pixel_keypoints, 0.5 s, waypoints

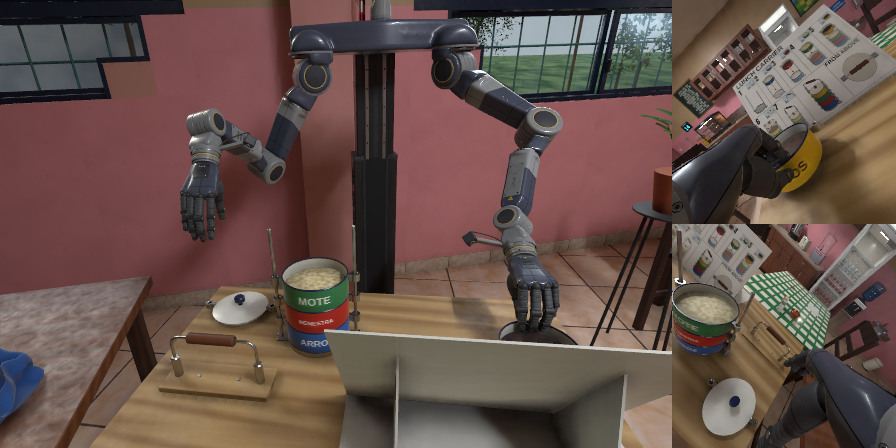R -274 1 816, 5 92 38, 4 38 -92, 96, tips 15 -12 123, 21 106 124, 4 106 125, -13 107 122, -28 104 102. L 371 198 708, -3 100 -7, 16 7 99, 0, tips 16 -42 123, 22 -54 126, 5 -53 125, -13 -60 121, -28 -49 109. Base. Camera 529, -4 -92 -38

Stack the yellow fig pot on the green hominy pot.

R370422501386485501372514501t500500500 L657483473656575471659575470t504465479i497523488m500512493r501504498l500500500 B500500500
